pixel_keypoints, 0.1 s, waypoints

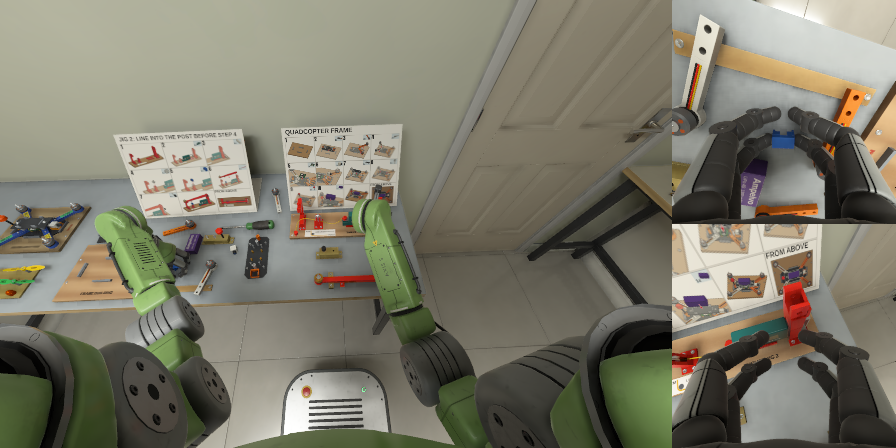R 118 -21 796, 15 -2 99, 97 19 -14, 32, tips 19 -24 147, 18 24 147, -18 24 147, -18 -24 146. L -516 151 786, 0 59 81, -96 22 -17, 7, tips 18 11 144, 18 -11 144, -18 -20 146, -18 18 147. Base. Head -2 54. Camera 740, 0 -59 -81

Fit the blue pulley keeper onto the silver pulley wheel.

R535489500526487501544491500t500500500i500500500m500500500r500500500 L319540499338568501344567499t500487495i500519492m500528488r500472488 B500500500 E501500
